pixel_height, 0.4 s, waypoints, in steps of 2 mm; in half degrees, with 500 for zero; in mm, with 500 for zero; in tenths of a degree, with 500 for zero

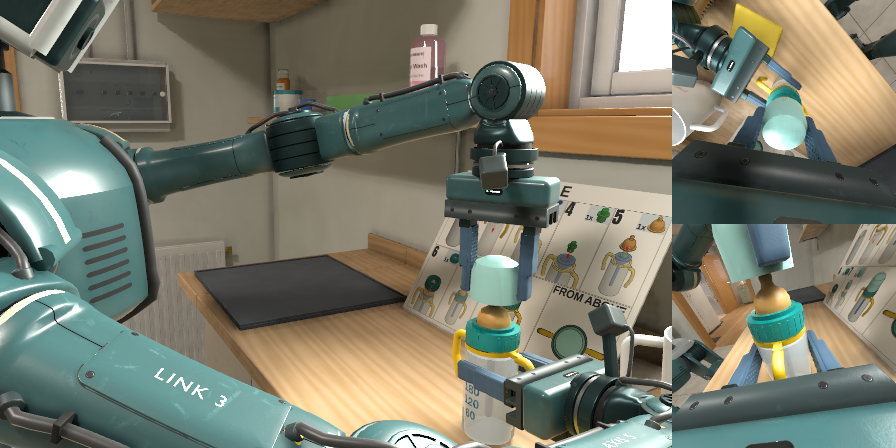R 179 279 573, -50 9 86, 86 -1 50, 59. L 180 180 573, 0 100 0, -81 0 59, 52. Base. Camera 1244, 0 19 98, 100 0 0

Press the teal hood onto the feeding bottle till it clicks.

R489364482500500500487 L494292526500500500491 B500500500
